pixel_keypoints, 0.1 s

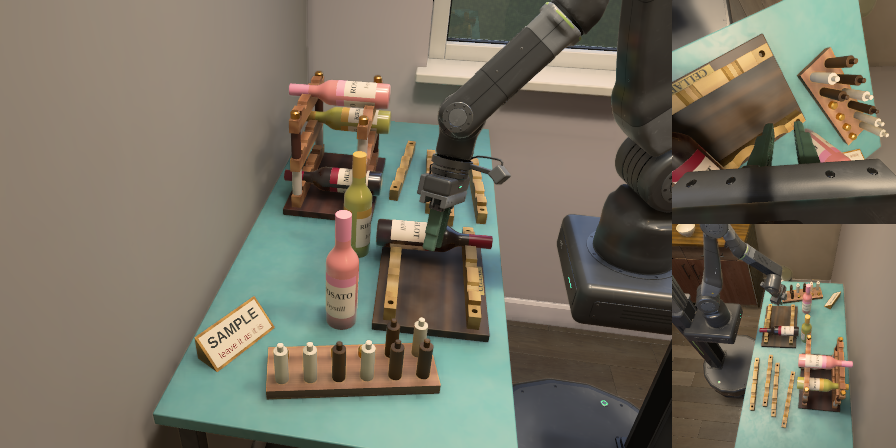R 172 31 1038, -18 95 26, -48 14 -86, 24. Base. Camera 757, 1 -83 -55

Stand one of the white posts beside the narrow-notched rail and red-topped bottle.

R605444457599540464588549465 B500500500
